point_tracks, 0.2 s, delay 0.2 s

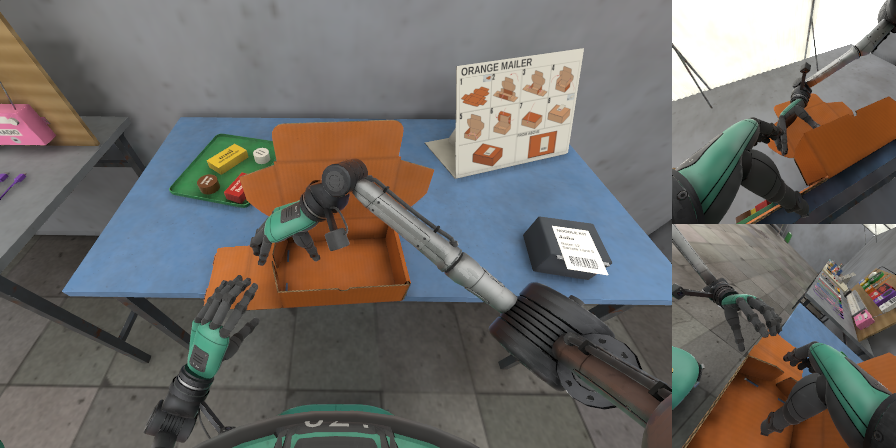R -95 67 568, -3 64 77, -100 3 -7, 94, tips 15 -7 124, 21 101 126, 4 101 126, -13 102 122, -27 98 106. L -164 160 550, 47 -52 71, -11 76 63, 96, tips 15 12 123, 21 -105 124, 4 -106 125, -12 -107 122, -28 -104 102. Base. Head 0 48. Camera 576, 0 -63 -77
0: (281.1, 216.9, 0.476)
1: (316.1, 255.1, 0.572)
2: (259.2, 257.1, 0.564)
3: (0.015, -0.007, 0.124)
4: (0.021, 0.101, 0.126)
5: (0.004, 0.101, 0.126)
6: (-0.013, 0.102, 0.122)
7: (-0.027, 0.098, 0.106)
10: (201.5, 358.6, 0.464)
11: (253.1, 321.5, 0.587)
12: (248.7, 286.8, 0.513)
13: (0.015, 0.012, 0.123)
14: (0.021, -0.105, 0.124)
15: (0.004, -0.106, 0.125)
16: (-0.012, -0.107, 0.122)
17: (-0.028, -0.104, 0.102)
base: (0.000, 0.000, 0.000)
head: (-0.001, 0.836)

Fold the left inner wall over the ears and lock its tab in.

0: (287.7, 233.2, 0.515)
1: (319.4, 266.4, 0.610)
2: (266.1, 268.3, 0.603)
3: (0.015, -0.007, 0.125)
7: (-0.028, 0.100, 0.105)
10: (201.5, 358.6, 0.464)
11: (253.1, 321.4, 0.587)
12: (248.7, 286.8, 0.513)
13: (0.016, 0.012, 0.123)
head: (-0.001, 0.834)
